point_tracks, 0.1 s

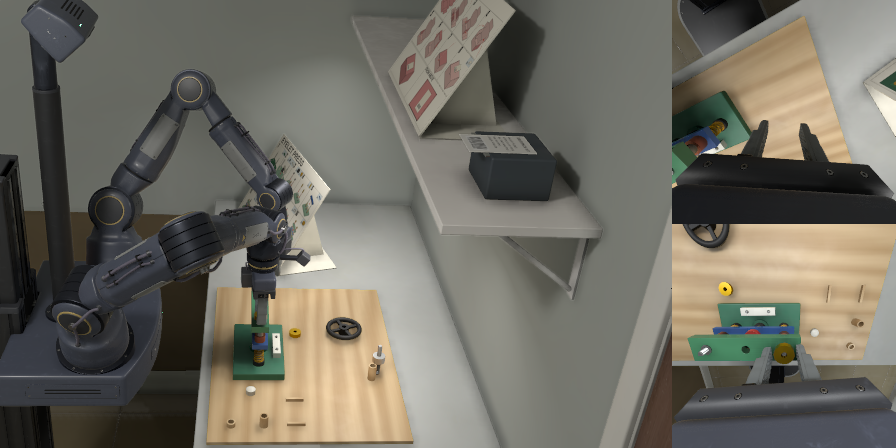R -166 197 1802, -8 88 47, 17 47 -86, 34. L -163 129 2050, -8 88 46, 42 -39 82, 44. Base. Camera 1190, 8 -88 -47
0: (261.8, 265.8, 1.746)
1: (258.6, 305.6, 1.826)
2: (260.9, 319.5, 1.779)
10: (272.1, 232.5, 1.994)
11: (276.1, 268.8, 2.076)
12: (263.8, 280.1, 2.024)
base: (0.000, 0.000, 0.000)

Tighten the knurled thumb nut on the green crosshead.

0: (261.8, 265.7, 1.746)
1: (257.1, 310.2, 1.808)
2: (262.1, 314.6, 1.795)
10: (272.1, 232.4, 1.994)
11: (276.1, 268.7, 2.076)
12: (263.9, 280.1, 2.024)
